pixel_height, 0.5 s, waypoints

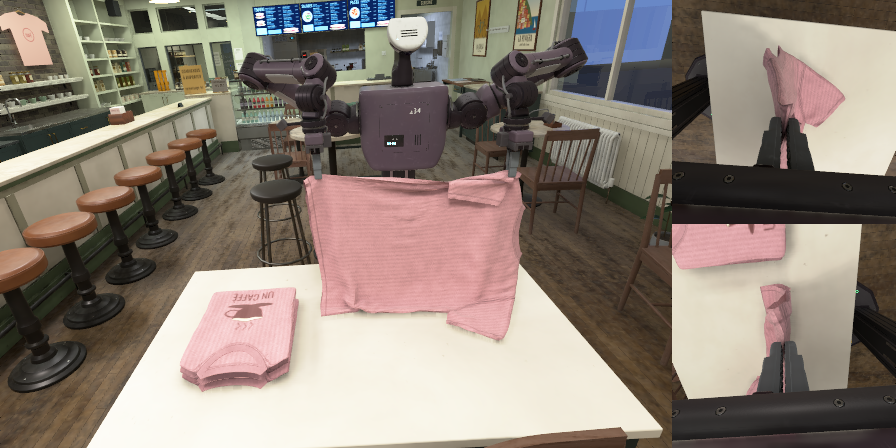R -73 322 1045, 1 100 -3, -1 3 100, 2. L 476 352 1047, 0 100 -4, 1 -4 -100, 6. Base. Camera 752, -3 42 91, 100 7 0

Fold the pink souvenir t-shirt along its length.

R318179409507500500499 L507176379507500500499 B500500500
